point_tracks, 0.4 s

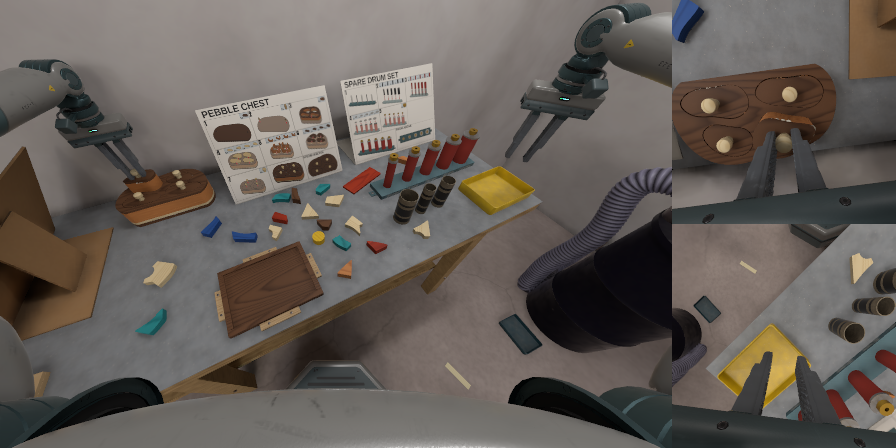R 496 -190 608, 0 61 79, -90 -34 27, 32. L -620 -157 695, 0 62 78, -90 35 -28, 20. Base. Head 0 52. Camera 579, 0 -62 -79
0: (551.2, 108.2, 0.514)
1: (528.4, 155.7, 0.601)
2: (507.0, 150.7, 0.615)
10: (103.7, 136.6, 0.600)
11: (127.7, 174.2, 0.689)
12: (142.4, 170.5, 0.700)
base: (0.000, 0.000, 0.000)
head: (0.000, 0.902)

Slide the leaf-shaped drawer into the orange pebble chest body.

0: (551.1, 108.2, 0.514)
1: (528.4, 155.7, 0.601)
2: (506.9, 150.7, 0.615)
10: (107.4, 140.5, 0.610)
11: (134.2, 176.1, 0.702)
12: (141.4, 174.3, 0.707)
